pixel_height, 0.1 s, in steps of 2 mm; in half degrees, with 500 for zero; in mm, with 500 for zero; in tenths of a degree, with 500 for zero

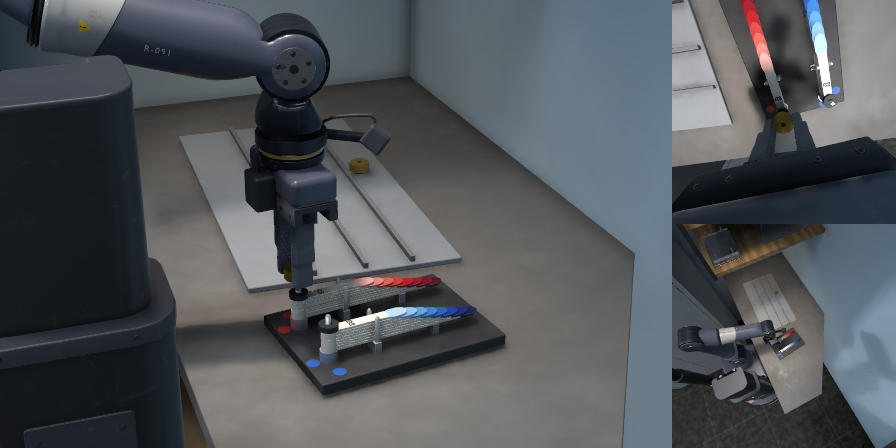R -47 536 1012, 0 100 0, 43 0 -90, 26. Base. Camera 1402, 0 43 90, 100 1 0

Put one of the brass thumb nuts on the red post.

R295269432500500500476 B500500500
